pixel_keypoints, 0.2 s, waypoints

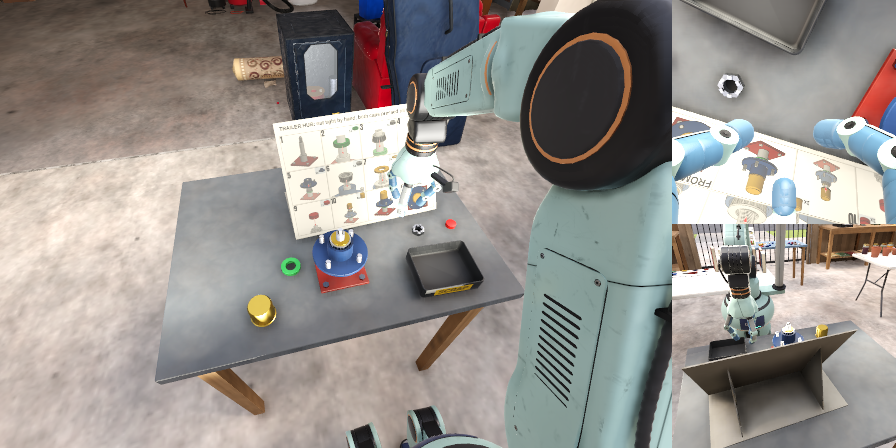R 163 -51 685, 0 63 78, -100 7 -5, 47, tips 0 -32 146, 27 16 147, -27 16 147. Base. Camera 650, 0 -64 -77

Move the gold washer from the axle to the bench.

R559411471567471475536475474t500500500i500500500m500500500 B500500500
